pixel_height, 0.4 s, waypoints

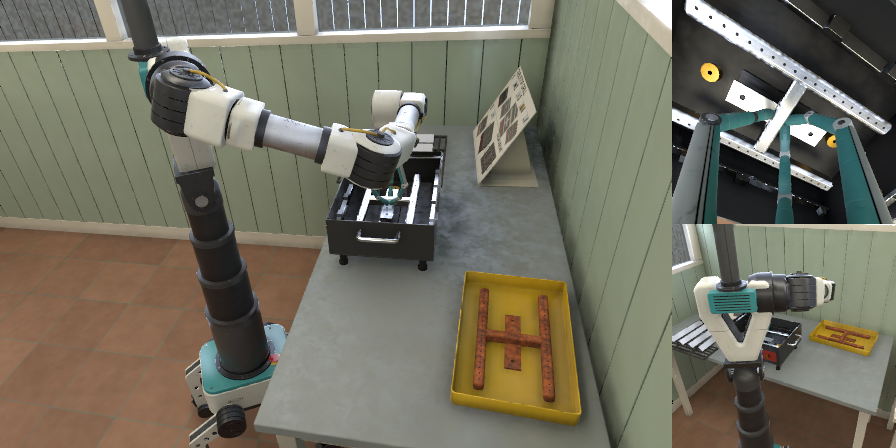R 87 800 1251, 0 100 -1, -20 -1 -98, 13, tips 0 -23 198, 5 5 196, -6 5 196. Base. Camera 908, -5 57 82, 100 9 0

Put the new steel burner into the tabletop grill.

R389201104500500500504t500534487i496477493m503478494 B500500500
